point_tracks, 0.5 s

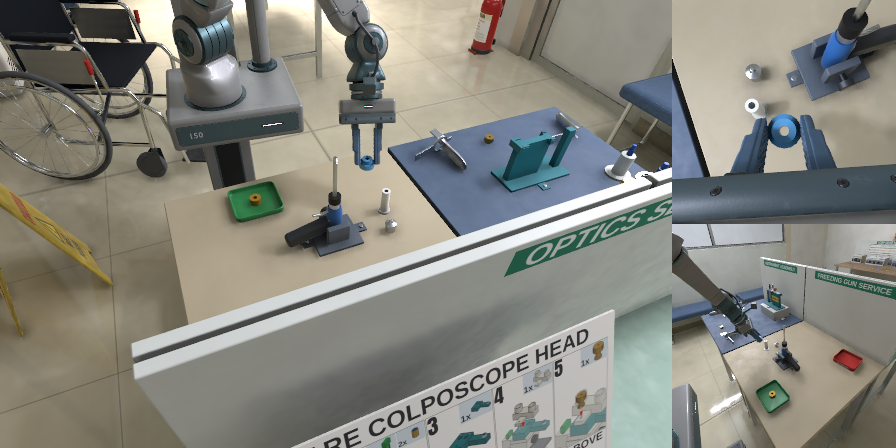R 66 -137 900, 3 96 27, -100 5 -7, 30. Base. Camera 676, 1 -69 -72
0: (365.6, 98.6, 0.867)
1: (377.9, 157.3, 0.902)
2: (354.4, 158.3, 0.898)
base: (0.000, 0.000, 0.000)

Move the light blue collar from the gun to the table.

0: (368.8, 131.3, 0.955)
1: (377.7, 183.8, 0.989)
2: (360.6, 184.5, 0.986)
